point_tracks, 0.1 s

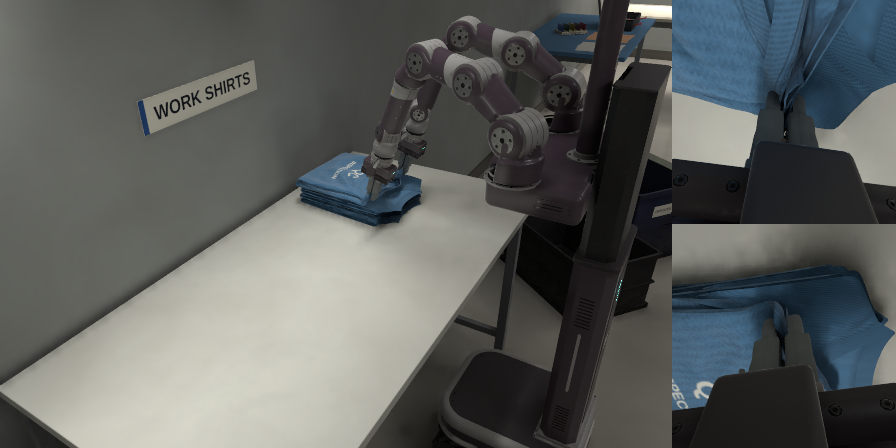R 229 -188 1918, -17 77 62, 80 47 -37, 8. L 114 -92 1764, -17 76 62, 80 48 -36, 8. Base. Camera 904, -4 -86 -50
0: (411.0, 137.6, 1.844)
1: (398.6, 166.1, 1.923)
2: (405.7, 169.8, 1.913)
10: (379.8, 161.8, 1.689)
11: (375.0, 195.7, 1.759)
12: (367.7, 191.7, 1.769)
base: (0.000, 0.000, 0.000)

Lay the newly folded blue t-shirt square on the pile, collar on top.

0: (412.0, 137.7, 1.842)
1: (400.6, 166.7, 1.921)
2: (406.2, 169.5, 1.912)
10: (381.1, 161.9, 1.688)
11: (375.9, 195.7, 1.757)
12: (369.4, 192.1, 1.767)
